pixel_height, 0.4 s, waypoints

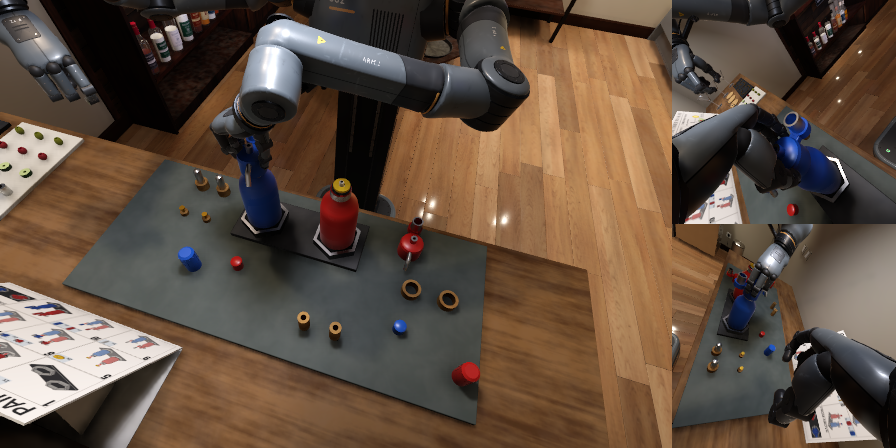R -448 398 529, -1 100 0, 68 0 -73, 26, tips 17 17 108, 27 76 109, 6 44 75, -13 41 66. L -144 464 462, 3 100 0, 83 -2 -56, 45, tips 17 -14 124, 26 -76 124, 6 -75 124, -14 -43 56. Base. Camera 704, 3 83 55, 100 -4 0

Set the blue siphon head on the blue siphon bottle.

R080096307500500500501t500500500i500500500m500500499r500500500 L250154240500501500507t500504500i500497500m500497500r500500500 B500500500
